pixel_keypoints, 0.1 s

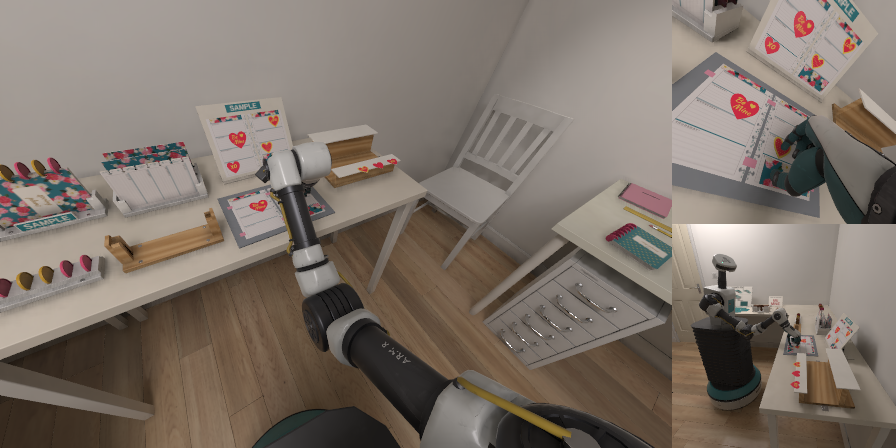R -119 -54 681, -7 73 68, -39 -65 65, 20, tips 15 23 124, 15 72 125, 7 44 74, -10 40 66, -21 39 60. Base. Head -26 34. Camera 1262, 9 -70 -71

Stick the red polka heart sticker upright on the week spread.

R456404470460465477457456470t500499500i500498500m500500500r500500500l500500500 B500500500 E501500
